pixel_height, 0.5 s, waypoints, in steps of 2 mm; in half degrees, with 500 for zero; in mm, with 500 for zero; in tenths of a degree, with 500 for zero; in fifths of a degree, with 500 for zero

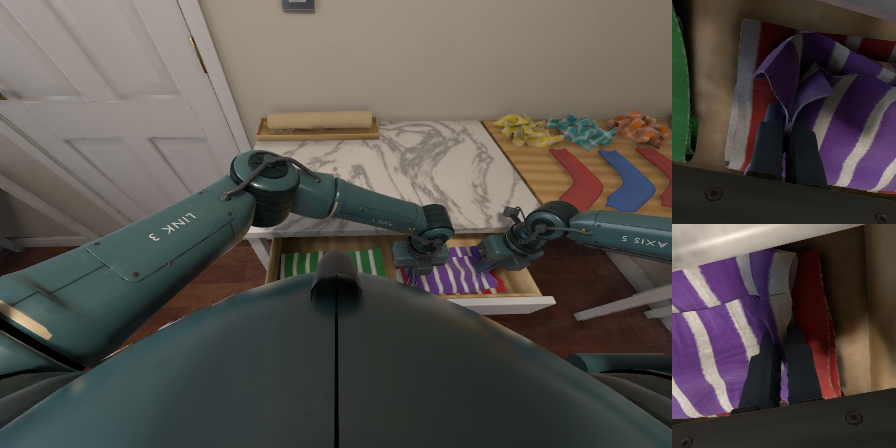R 386 544 249, -9 100 0, 100 9 3, 7. L 195 545 238, 8 100 -1, 100 -8 4, 5. Base. Head 0 54. Camera 1300, 0 81 58, 100 0 0

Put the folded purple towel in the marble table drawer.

R483267377500500497528 L408270377500500503514 B500500500
